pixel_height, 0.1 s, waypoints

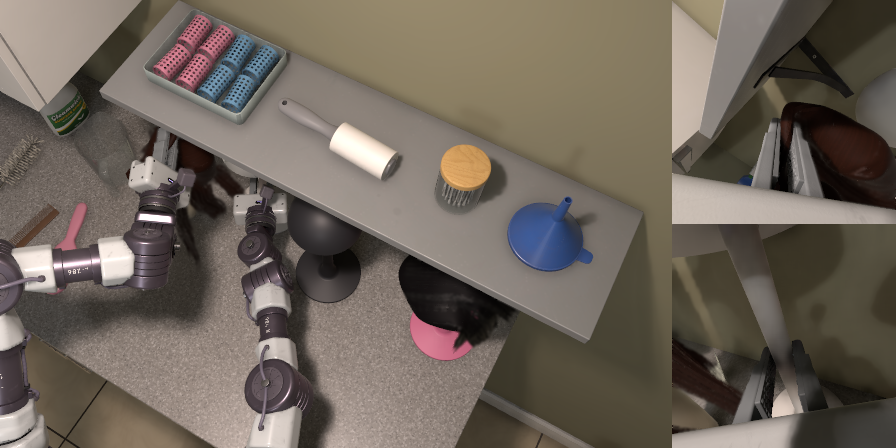R -176 1310 765, -4 16 99, 100 0 4, 22. L -315 1052 697, 3 -3 100, 47 88 2, 10. Camera 1473, -1 90 43, 100 1 0

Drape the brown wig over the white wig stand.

R261166163500500500490 L171125415490503465496
